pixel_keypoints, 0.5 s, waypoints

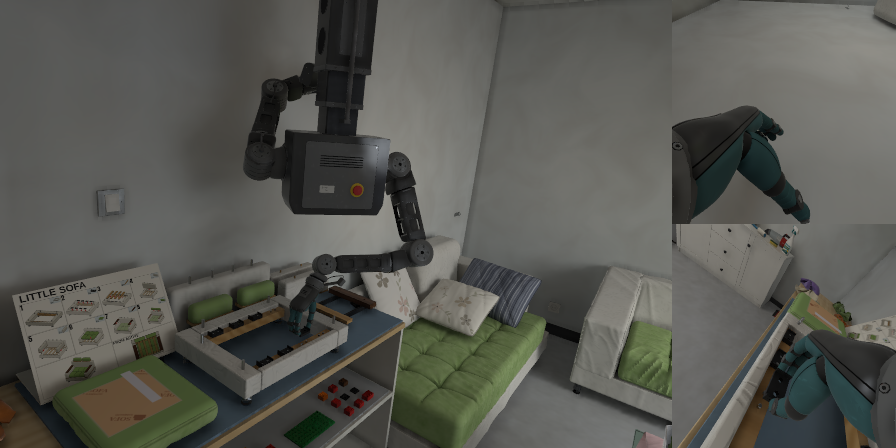R -111 345 1452, -9 97 24, -62 14 -77, 40, tips 15 20 124, 23 75 125, 6 75 125, -10 43 56. L -16 -563 1983, -73 34 59, -43 44 -79, 96, tips 15 12 123, 21 -106 124, 4 -106 125, -13 -107 122. Base. Camera 864, 9 -96 -25

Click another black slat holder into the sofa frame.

R469613508472660504463667512t503532490i499484497m499484495r500500500 L515293500 B500500500
